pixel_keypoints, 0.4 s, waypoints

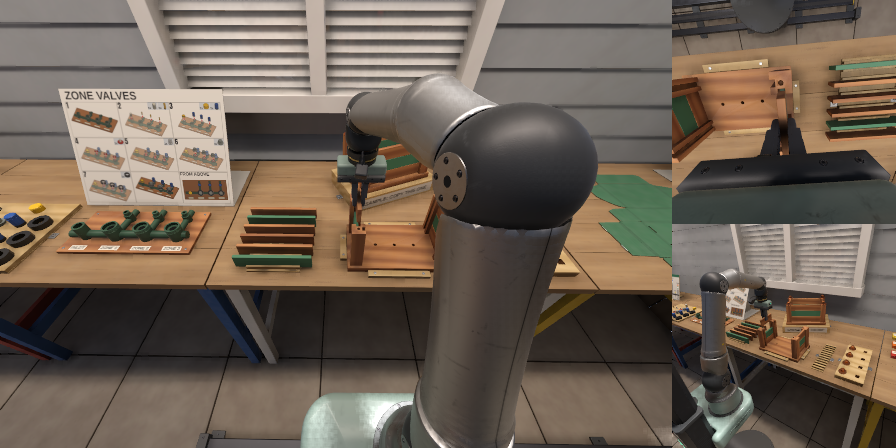R 59 -61 654, 0 71 71, -100 0 1, 10. Base. Camera 1446, 0 -71 -71

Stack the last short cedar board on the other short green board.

R525407507525467507518467507 B500500500
